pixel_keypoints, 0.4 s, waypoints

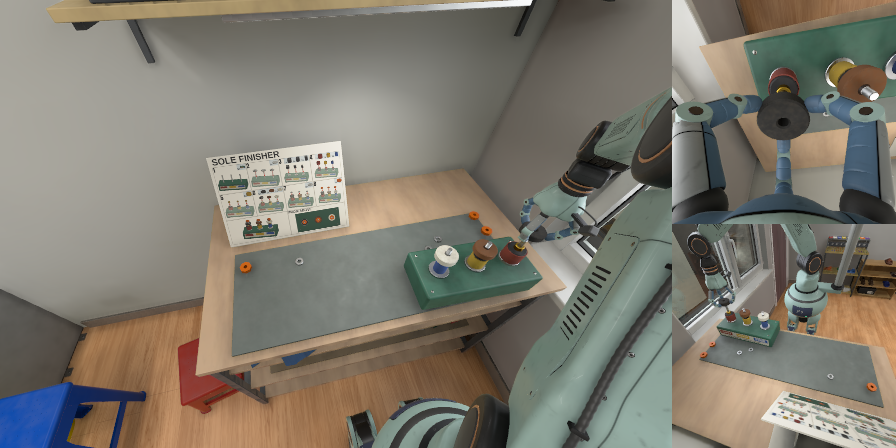R 502 21 664, 0 65 76, -88 -36 30, 52, tips 0 -35 140, 29 17 140, -29 16 139. Base. Camera 1534, 0 -65 -76

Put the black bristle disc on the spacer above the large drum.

R722465512703521514679509507t500507498i493496497m507495497
